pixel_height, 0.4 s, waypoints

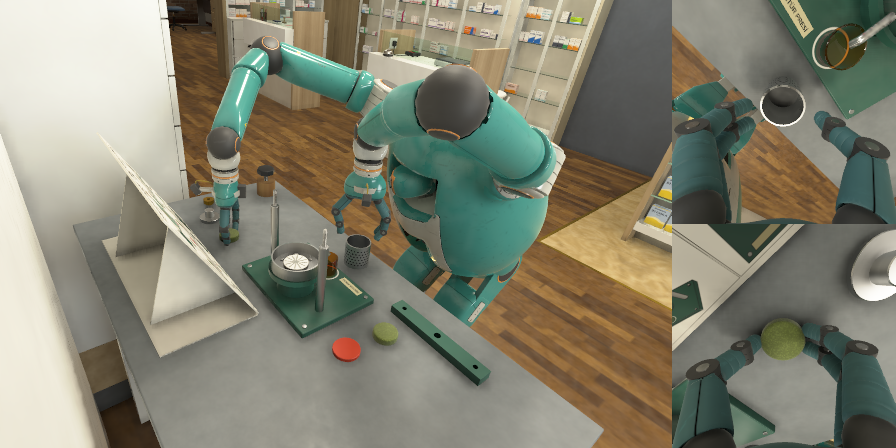R -225 572 870, 0 100 -1, -6 1 100, 43, tips 0 -33 145, 12 27 146, -12 28 146. L 94 498 803, 0 100 1, -100 0 8, 68, tips 0 43 146, 12 -42 146, -12 -42 147. Base. Camera 590, 4 52 85, 100 -8 0

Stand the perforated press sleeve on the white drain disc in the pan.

R228231017500500500485t500506499i500496499m500496499 L356242054500500501502t500501500i500499500m500499500
